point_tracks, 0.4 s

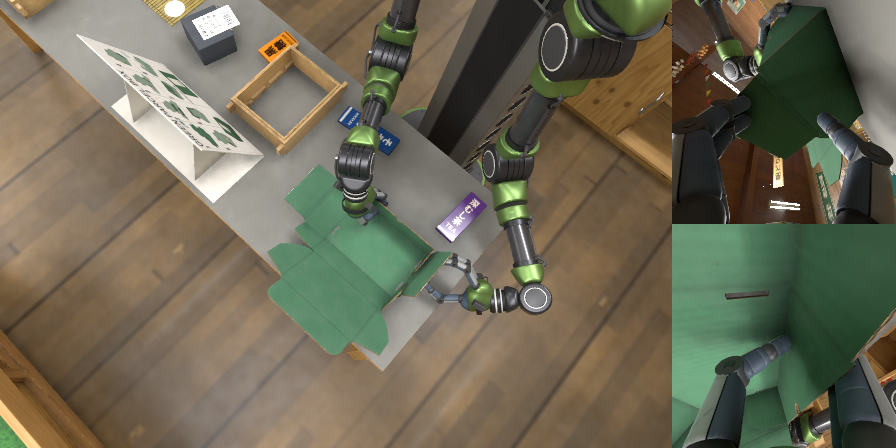R 108 -33 1213, 44 21 87, 51 -86 -4, 0, tips 0 0 140, 12 14 145, -12 12 145. L 249 122 1111, -87 -49 -3, -43 73 53, 75, tips 0 47 145, 12 -45 146, -12 -45 147. Base. Camera 1167, 5 -28 -96
0: (357.6, 199.1, 1.108)
1: (373.3, 213.9, 1.213)
2: (377.1, 207.5, 1.213)
3: (0.000, 0.000, 0.140)
4: (0.012, 0.014, 0.145)
5: (-0.012, 0.012, 0.145)
10: (478.4, 296.4, 1.115)
11: (426.0, 285.3, 1.136)
12: (447.2, 259.4, 1.086)
13: (0.000, 0.047, 0.145)
14: (0.012, -0.045, 0.146)
15: (-0.012, -0.045, 0.147)
base: (0.000, 0.000, 0.000)

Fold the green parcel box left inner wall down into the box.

0: (357.7, 199.5, 1.109)
1: (373.3, 214.2, 1.214)
2: (377.1, 207.8, 1.214)
3: (0.000, 0.020, 0.127)
4: (0.012, -0.008, 0.135)
5: (-0.012, -0.008, 0.135)
10: (477.0, 298.5, 1.114)
11: (423.7, 288.1, 1.138)
12: (446.9, 259.9, 1.083)
13: (0.000, 0.051, 0.145)
14: (0.012, -0.052, 0.147)
15: (-0.012, -0.049, 0.147)
base: (0.000, 0.000, 0.001)
